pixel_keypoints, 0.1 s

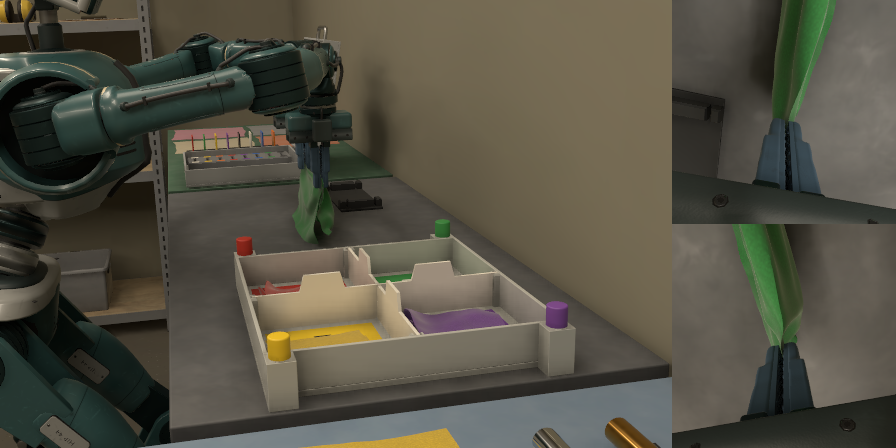R -27 -77 1430, 3 96 27, 98 -8 18, 2. L -64 -123 1608, 3 97 25, -98 8 -18, 2. Base. Camera 401, -4 -97 -25

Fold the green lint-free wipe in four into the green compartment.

R484322498480423498495421498 L468306499467397499475396498
